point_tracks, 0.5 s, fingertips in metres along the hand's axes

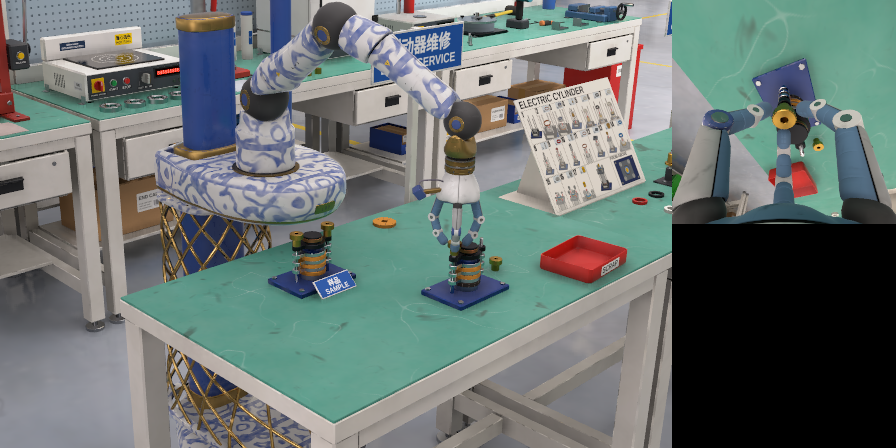R 242 34 1965, -1 94 35, 12 -35 93, 33, tips 0 -24 146, 22 12 146, -21 12 146. Base. Camera 848, 1 -94 -35
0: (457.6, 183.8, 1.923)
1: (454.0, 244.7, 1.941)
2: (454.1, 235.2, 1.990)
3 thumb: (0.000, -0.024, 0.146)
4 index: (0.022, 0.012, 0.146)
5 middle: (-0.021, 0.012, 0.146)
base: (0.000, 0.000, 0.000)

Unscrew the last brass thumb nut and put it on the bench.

0: (457.0, 183.8, 1.922)
1: (448.2, 241.4, 1.957)
2: (459.3, 238.2, 1.973)
3 thumb: (0.000, -0.020, 0.147)
4 index: (0.016, 0.009, 0.147)
5 middle: (-0.019, 0.012, 0.146)
